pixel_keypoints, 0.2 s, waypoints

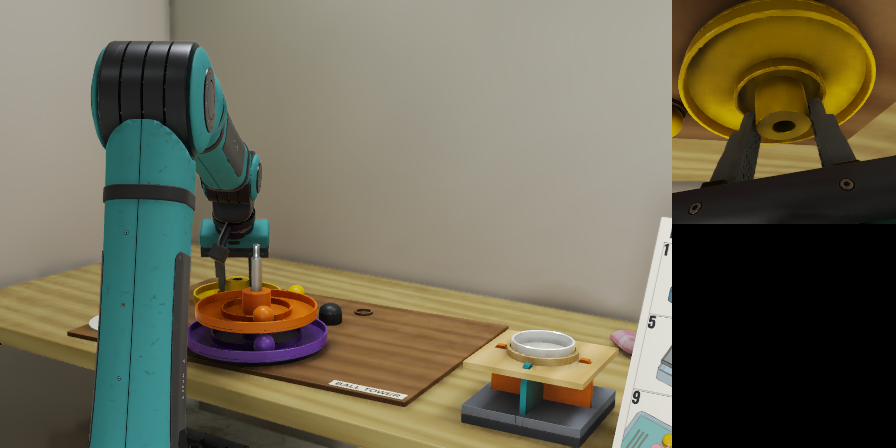R -168 98 1791, -2 78 63, -100 -1 -2, 41. Camera 507, 1 -98 -21

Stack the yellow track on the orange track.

R398480493418562493386562493
